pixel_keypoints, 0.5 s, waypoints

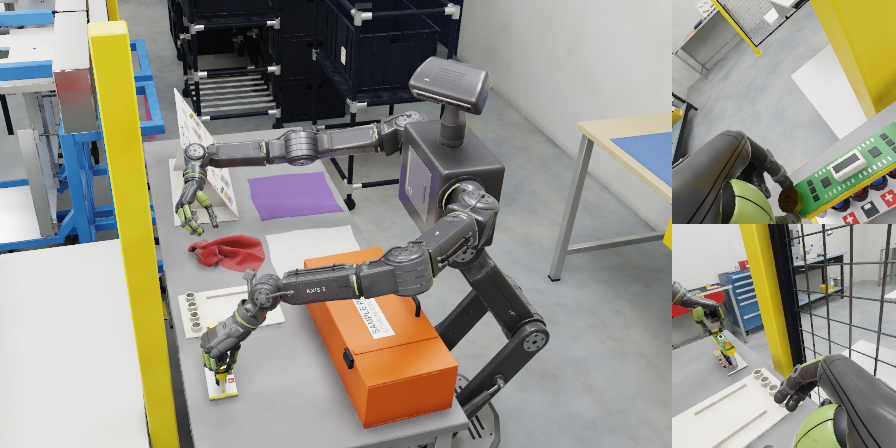R -346 8 1988, 52 85 -6, -61 32 -73, 40, tips 15 19 125, 24 74 125, 7 74 125, -10 40 66, -22 39 59. L -252 309 1629, -3 83 55, 96 -13 25, 9, tips 12 -29 124, 18 -63 125, 7 -44 73, -10 -41 65, -21 -40 59. Base. Camera 1257, 3 -83 -55

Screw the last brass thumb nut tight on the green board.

R348446500380497501361509498t500500500m500500500r500500500l500500499 L382647500389708499380711501t491489499i509509498m500500499l500500500 B500500500
